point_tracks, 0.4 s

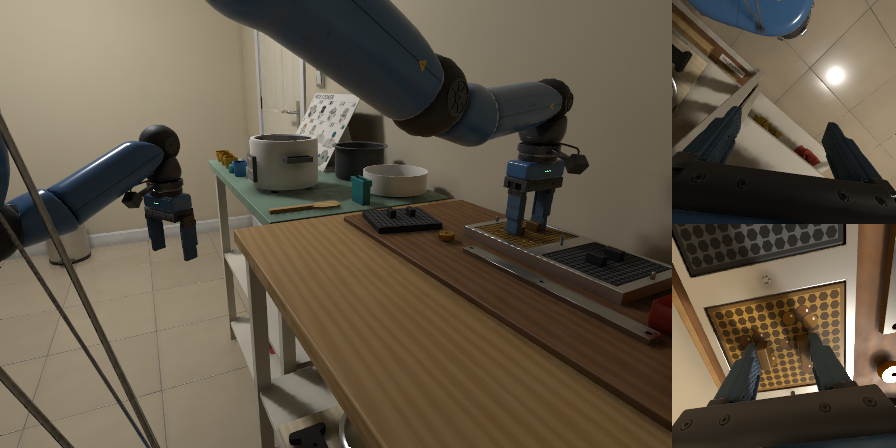R 359 2 757, 0 95 32, -90 14 -41, 55. L -349 53 863, 0 95 32, -85 -17 49, 94. Base. Camera 1150, 1 -95 -32
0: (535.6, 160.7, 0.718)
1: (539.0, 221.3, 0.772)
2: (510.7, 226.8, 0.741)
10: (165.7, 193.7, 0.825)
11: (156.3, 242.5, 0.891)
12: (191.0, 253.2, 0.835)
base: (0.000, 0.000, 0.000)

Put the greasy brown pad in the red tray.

0: (537.1, 152.8, 0.713)
1: (538.6, 214.7, 0.765)
2: (514.2, 219.2, 0.738)
10: (165.6, 193.5, 0.825)
11: (156.2, 242.4, 0.891)
12: (190.9, 253.0, 0.835)
